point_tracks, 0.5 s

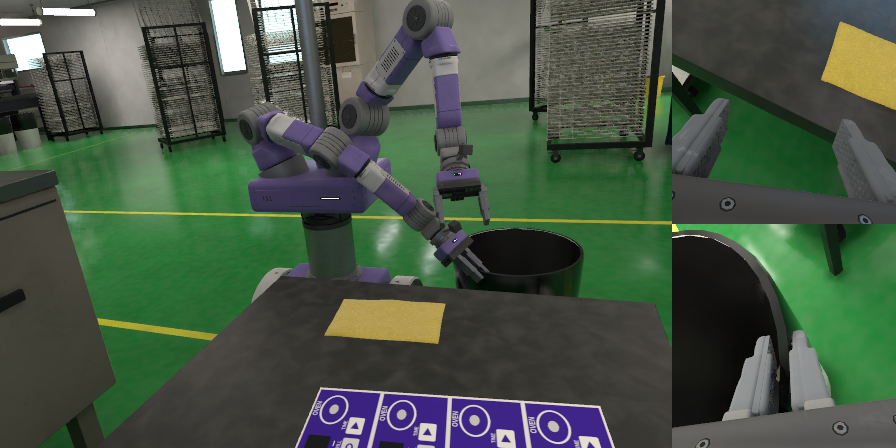R 379 132 1304, 68 70 -21, -69 51 -51, 15. L 288 -9 1116, 2 87 -49, -99 9 11, 88. Camera 1080, -11 -94 -33
0: (446.0, 240.8, 1.330)
1: (482.8, 269.5, 1.313)
2: (475.5, 277.1, 1.295)
10: (455.3, 175.0, 1.175)
11: (438.6, 221.0, 1.122)
12: (487.3, 216.8, 1.110)

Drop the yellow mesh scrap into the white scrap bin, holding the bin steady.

0: (445.4, 241.9, 1.330)
1: (481.9, 270.6, 1.314)
2: (475.2, 277.8, 1.297)
10: (423.3, 196.3, 1.121)
11: (398.4, 244.5, 1.077)
12: (449.1, 243.2, 1.052)
